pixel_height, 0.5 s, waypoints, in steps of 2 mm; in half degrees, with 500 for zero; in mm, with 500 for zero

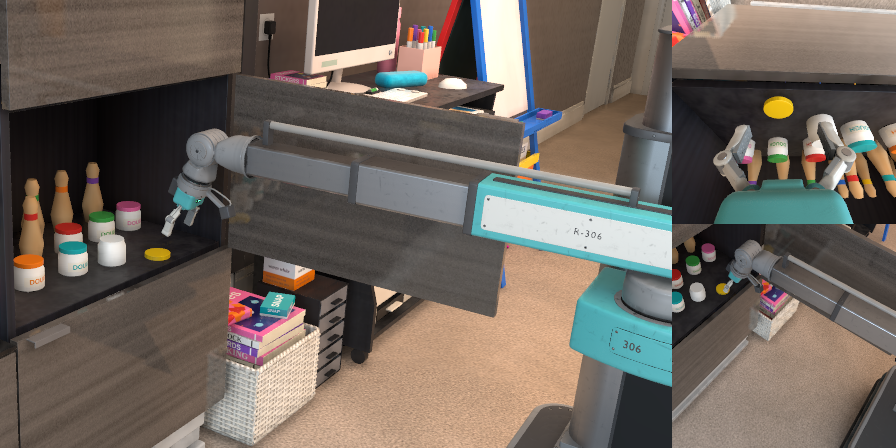R -275 616 1740, -32 94 13, -39 0 -92, 70. Camera 1207, 3 31 95, 100 -8 0

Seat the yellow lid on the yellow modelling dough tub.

R159220297501505502500
